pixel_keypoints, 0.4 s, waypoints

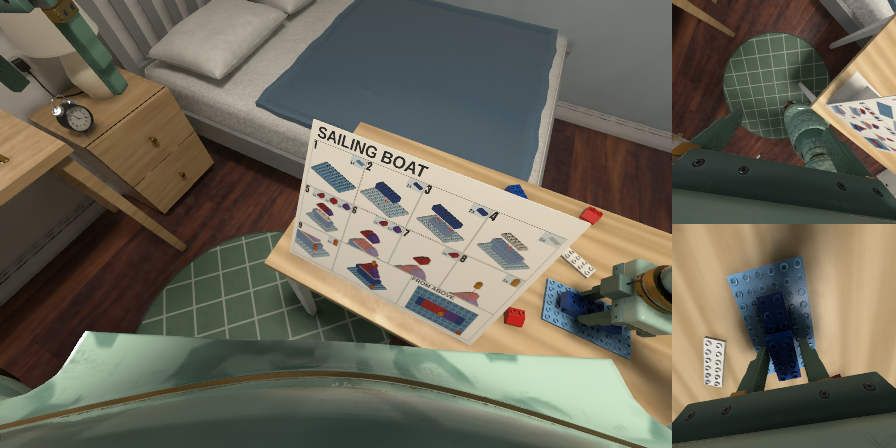R 494 163 504, -1 47 88, -47 78 -42, 42. L -312 -165 294, 1 46 89, 100 4 -3, 110. Base. Camera 564, 0 -46 -89

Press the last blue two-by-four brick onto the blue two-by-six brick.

R843581415768587435765631433 L107097500283285500173280501 B500500500
